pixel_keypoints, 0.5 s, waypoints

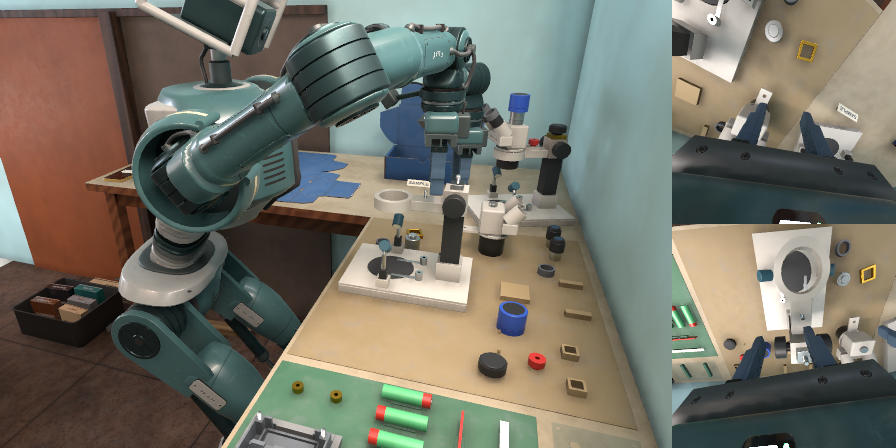R 168 -72 781, 2 91 42, 16 -41 90, 54. L 263 -92 992, 1 91 41, 1 -41 91, 48. Base. Camera 472, -1 -91 -41

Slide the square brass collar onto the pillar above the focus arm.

R606354357616488365584463368 L585391552579460549584477552 B500500500
